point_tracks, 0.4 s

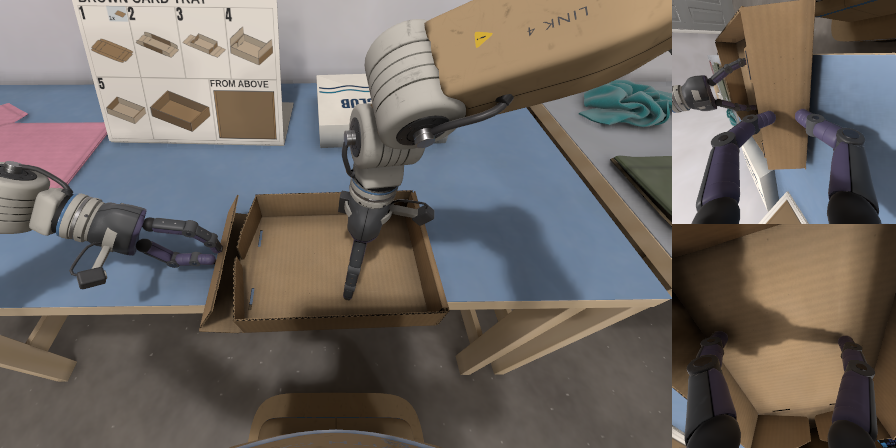R 36 49 495, -7 61 79, -22 77 -60, 126, tips 0 -75 146, 0 74 147. L -194 45 452, 83 32 46, -56 52 65, 22, tips 0 21 144, 0 -17 144. Base. Head 0 52. Camera 1236, 0 -62 -79
0: (367.5, 205.5, 0.400)
1: (363.4, 219.1, 0.539)
2: (347.8, 290.6, 0.451)
3: (0.000, -0.075, 0.146)
4: (0.000, 0.074, 0.147)
10: (119.7, 227.4, 0.397)
11: (206.3, 257.7, 0.466)
12: (214.0, 245.4, 0.439)
13: (0.000, 0.021, 0.144)
14: (0.000, -0.017, 0.144)
base: (0.000, 0.000, 0.000)
head: (0.001, 0.906)

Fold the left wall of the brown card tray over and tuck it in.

0: (367.2, 208.9, 0.406)
1: (362.7, 224.3, 0.542)
2: (348.4, 290.8, 0.458)
3: (0.000, -0.068, 0.148)
4: (0.000, 0.068, 0.149)
10: (123.3, 234.9, 0.409)
11: (208.6, 263.7, 0.480)
12: (216.8, 244.1, 0.435)
13: (0.000, 0.029, 0.146)
14: (0.000, -0.034, 0.148)
